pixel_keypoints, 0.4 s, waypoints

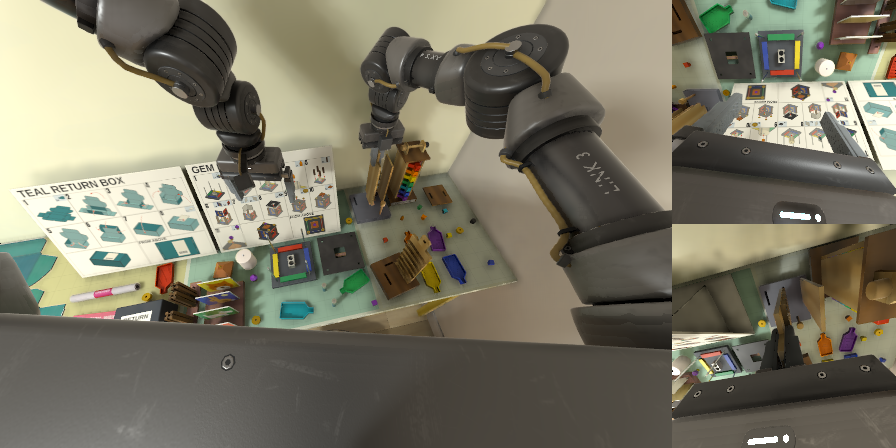R 122 -194 689, 0 53 85, 98 -18 11, 6. L -161 -65 513, 0 53 85, -100 -4 2, 110. Base. Camera 709, 0 -53 -85

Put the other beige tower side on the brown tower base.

R551405321539458349545456348 L412394499401455499457458499 B500500500
